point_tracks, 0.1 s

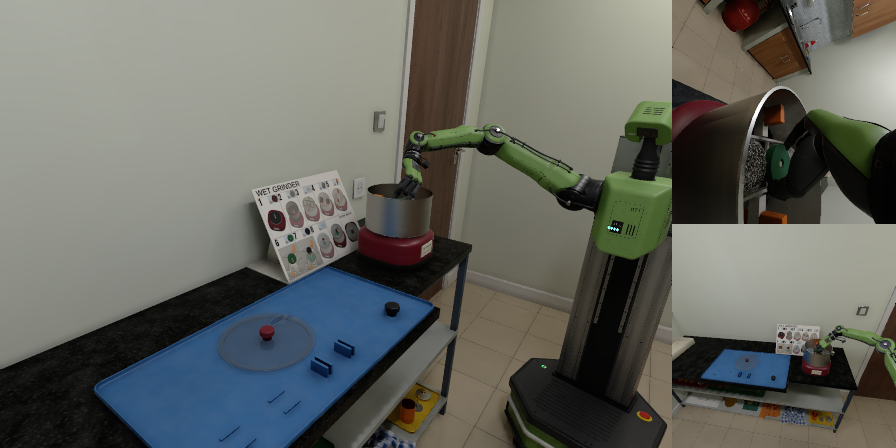R 214 -82 1355, -56 82 11, 28 31 -91, 34, tips 15 13 125, 16 79 125, 6 45 63, -10 43 56. Base. Camera 569, 3 -95 -33
0: (419.6, 168.4, 1.342)
1: (395.6, 196.5, 1.380)
2: (402.4, 200.6, 1.330)
3: (0.015, 0.013, 0.125)
4: (0.016, 0.079, 0.125)
5: (0.006, 0.045, 0.063)
6: (-0.010, 0.043, 0.056)
base: (0.000, 0.000, 0.000)

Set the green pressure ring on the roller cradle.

0: (419.6, 170.0, 1.345)
1: (396.6, 198.7, 1.374)
2: (401.5, 201.6, 1.339)
3: (0.016, 0.027, 0.123)
4: (0.016, 0.066, 0.123)
6: (-0.010, 0.042, 0.056)
